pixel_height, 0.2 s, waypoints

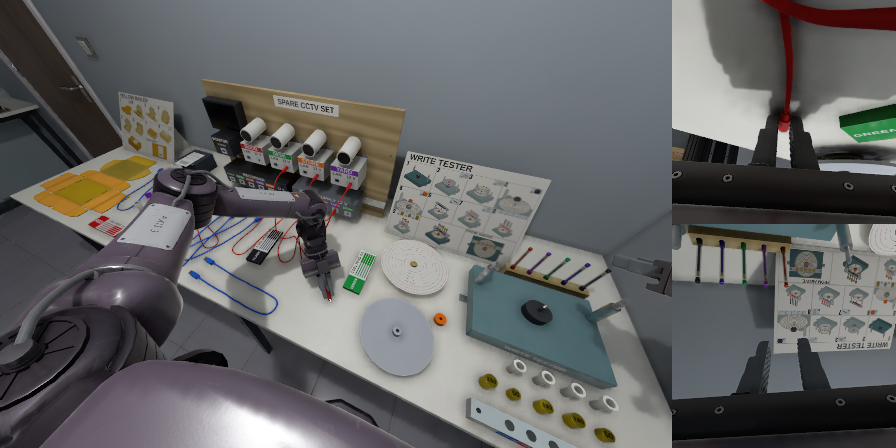R 531 343 229, 12 61 78, -99 0 16, 26. L -26 642 325, 24 76 -60, 93 0 37, 11. Base. Head 24 46. Camera 658, 0 72 69, 100 0 0

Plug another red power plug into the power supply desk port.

R633263315499500500500 L327288038500499500489 B500500500 E498500
